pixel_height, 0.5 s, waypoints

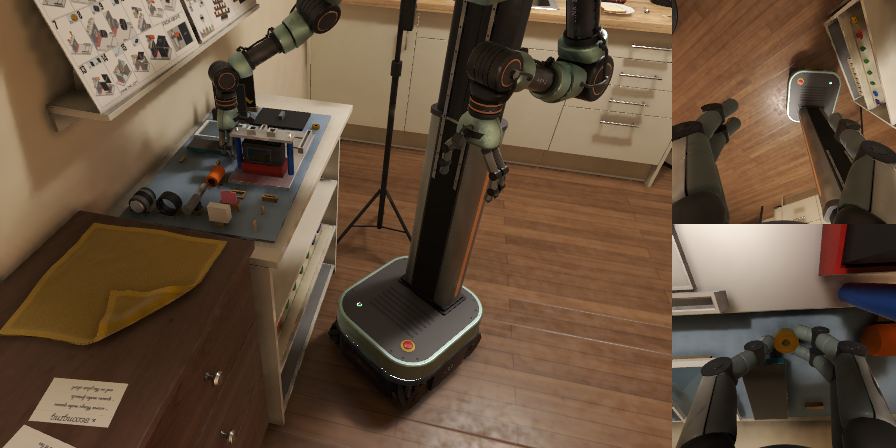R -296 754 1262, 0 100 0, -19 0 -98, 19, tips 0 -18 145, 12 19 146, -12 17 146. L 280 535 802, 0 100 0, -66 0 75, 100, tips 0 60 146, 12 -58 147, -12 -58 147. Base. Camera 789, 2 63 77, 100 -2 0

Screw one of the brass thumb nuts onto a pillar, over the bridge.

R231149040500500500485t500506498i500494498m500496499 L467179254500500500501t500499500i500500500m500500500 B500500500
